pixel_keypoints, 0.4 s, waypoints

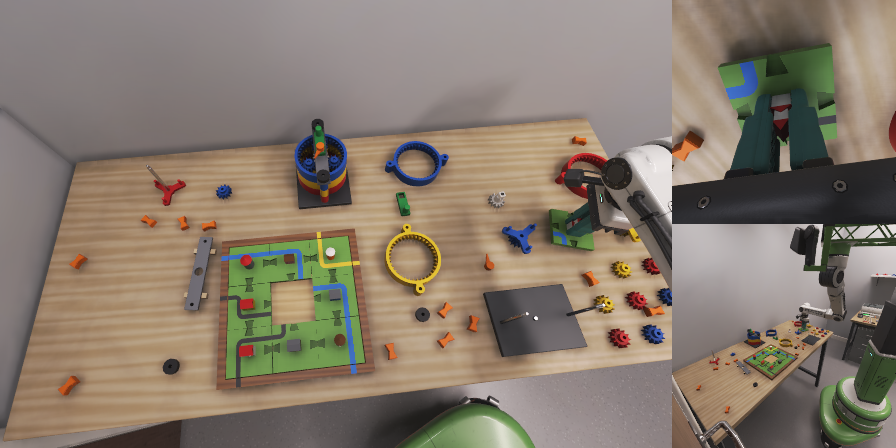R 491 5 678, 0 42 91, 20 -89 41, 14. Base. Head -30 65. Camera 645, 0 -42 -91

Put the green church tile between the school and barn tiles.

R794433409745494425741474423 B500500500 E500499
